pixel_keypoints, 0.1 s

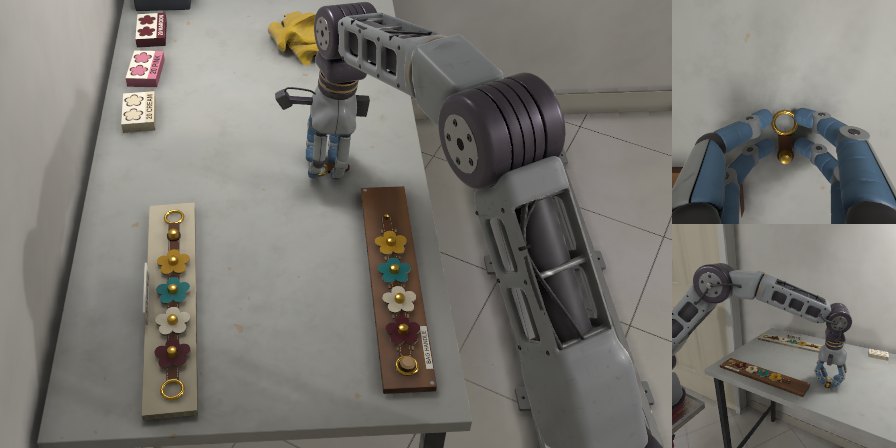R -20 -100 1422, -14 70 70, -10 -71 69, 22, tips 18 -19 146, 18 19 147, -18 19 146, -18 -19 147. Base. Camera 978, 1 -69 -72

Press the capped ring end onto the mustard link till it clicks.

R497320500488417502486397498t500504500i500495500m500496500r500505500 B500500500
